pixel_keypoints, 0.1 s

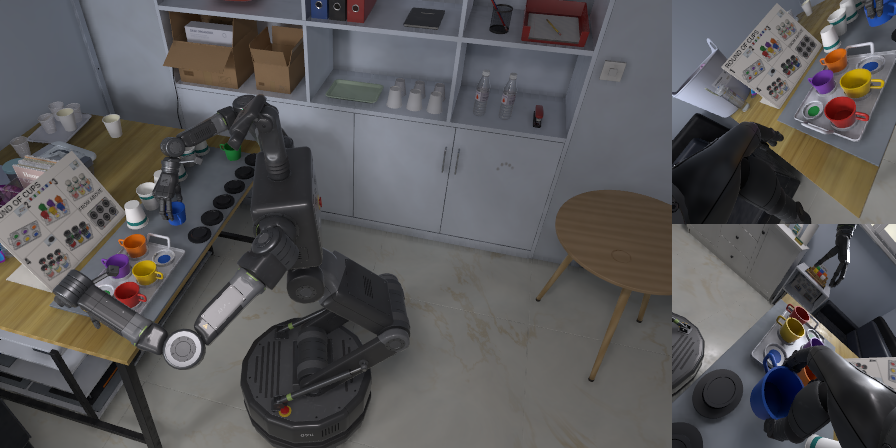R -570 -49 1906, 1 75 66, -24 65 -72, 64, tips 15 8 124, 24 87 126, 7 87 125, -10 43 56, -22 42 51. L -686 243 1489, 1 75 66, 68 48 -55, 96, tips 15 12 123, 21 -106 124, 4 -106 125, -13 -107 122, -28 -104 102. Base. Camera 2094, -1 -75 -66

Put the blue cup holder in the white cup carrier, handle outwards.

R326449482335480481332499485t501508500i499496500m500496500r500500500l500500500 L238586500262648500244612500
